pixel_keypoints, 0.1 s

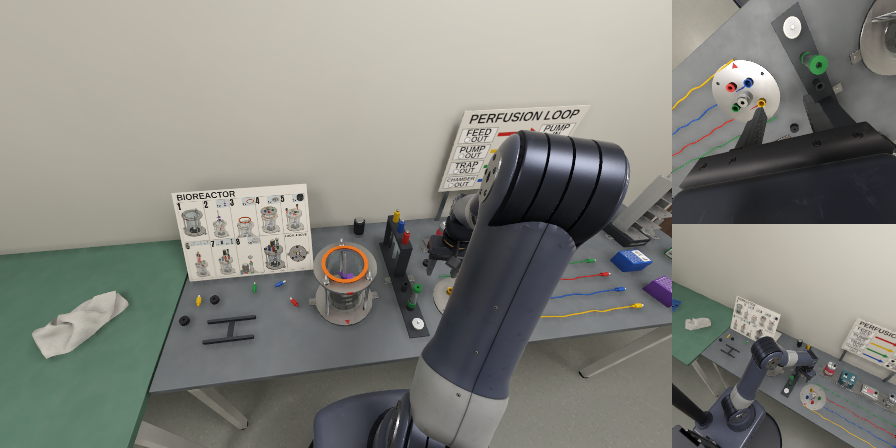R 295 133 738, -1 73 69, -99 -9 9, 55. Base. Head -7 44. Camera 763, 0 -72 -69

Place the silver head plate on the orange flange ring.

R631537529629581525603575527 B500500500
